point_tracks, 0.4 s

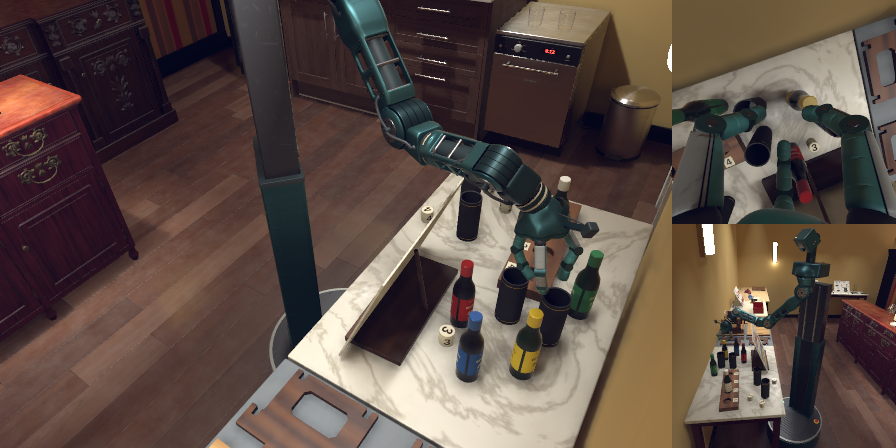R 392 100 960, 20 91 37, -98 21 1, 49, tips 0 -33 153, 29 16 153, -29 17 153. Base. Camera 946, -7 -77 -64
0: (540.9, 217.9, 0.916)
1: (562.3, 272.5, 0.960)
2: (525.9, 280.2, 0.960)
3: (0.000, -0.033, 0.153)
4: (0.029, 0.016, 0.153)
5: (-0.029, 0.017, 0.153)
base: (0.000, 0.000, 0.000)

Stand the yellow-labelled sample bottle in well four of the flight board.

0: (532.1, 239.3, 0.899)
1: (556.4, 296.2, 0.935)
2: (517.6, 301.8, 0.943)
4: (0.028, 0.016, 0.152)
5: (-0.029, 0.017, 0.152)
